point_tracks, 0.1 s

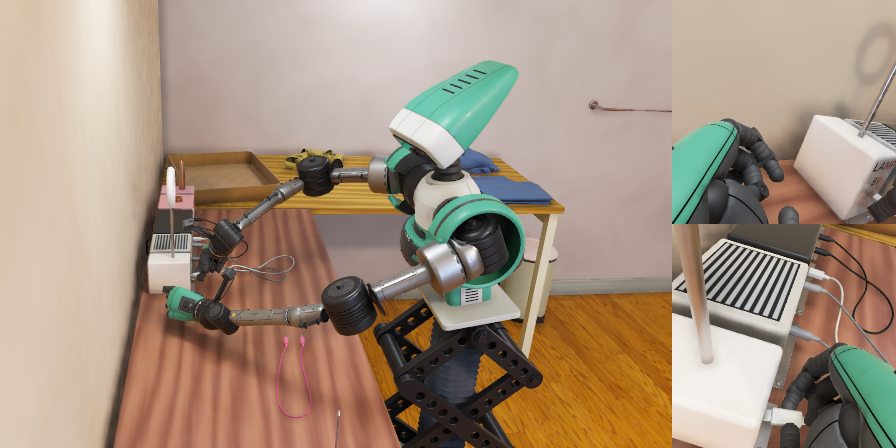R -383 150 1821, -45 85 26, -10 -34 94, 0, tips 11 37 105, 18 57 107, 7 45 63, -10 43 56, -22 42 51. L -384 182 1688, -18 6 98, 94 30 15, 12, tips 17 -28 107, 18 -66 108, 6 -43 74, -10 -41 66, -22 -39 59. Base. Camera 893, 7 -92 -38
0: (213.3, 240.6, 1.789)
1: (195.3, 279.0, 1.812)
2: (196.0, 276.0, 1.830)
3: (0.011, 0.037, 0.105)
4: (0.018, 0.057, 0.107)
5: (0.007, 0.045, 0.063)
6: (-0.010, 0.043, 0.056)
7: (-0.022, 0.042, 0.051)
10: (181.9, 296.7, 1.570)
11: (190.4, 296.2, 1.690)
12: (178.2, 292.6, 1.685)
13: (0.017, -0.028, 0.107)
14: (0.018, -0.066, 0.108)
15: (0.006, -0.043, 0.074)
16: (-0.010, -0.041, 0.066)
17: (-0.022, -0.039, 0.059)
base: (0.000, 0.000, 0.000)

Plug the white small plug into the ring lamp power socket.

0: (213.6, 240.8, 1.789)
1: (195.6, 279.3, 1.811)
2: (196.3, 276.3, 1.830)
3: (0.018, 0.055, 0.093)
4: (0.022, 0.040, 0.096)
7: (-0.021, 0.042, 0.051)
10: (181.7, 296.9, 1.570)
11: (190.3, 296.4, 1.690)
12: (178.0, 292.7, 1.685)
13: (0.017, -0.027, 0.107)
15: (0.006, -0.044, 0.074)
17: (-0.021, -0.039, 0.059)
